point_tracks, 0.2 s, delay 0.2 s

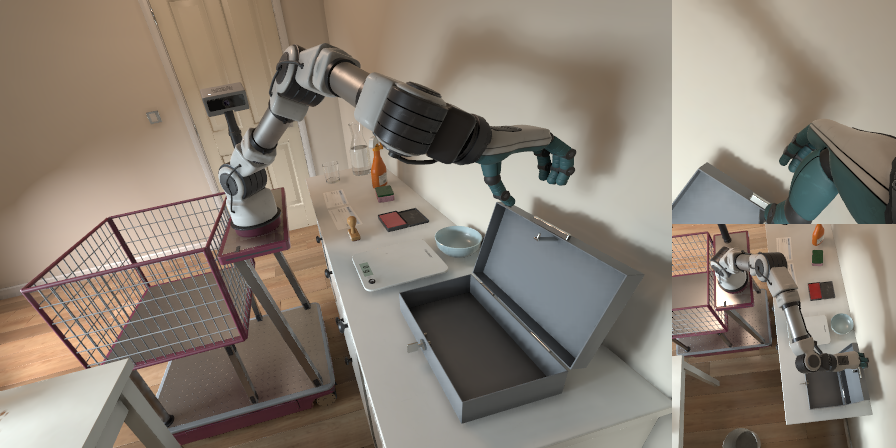R 298 -58 468, 56 69 45, 81 -58 -12, 50, tips 15 14 124, 21 79 125, 4 79 125, -12 80 122. Camera 1304, -17 -87 -46
0: (502.1, 120.4, 0.414)
1: (506.6, 198.9, 0.472)
2: (546.4, 172.3, 0.463)
3: (0.015, 0.014, 0.124)
4: (0.021, 0.079, 0.125)
5: (0.004, 0.079, 0.125)
6: (-0.012, 0.080, 0.122)

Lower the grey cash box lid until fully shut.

0: (527.0, 154.5, 0.442)
1: (528.6, 224.6, 0.500)
2: (566.5, 199.6, 0.492)
3: (0.015, 0.015, 0.124)
4: (0.021, 0.080, 0.125)
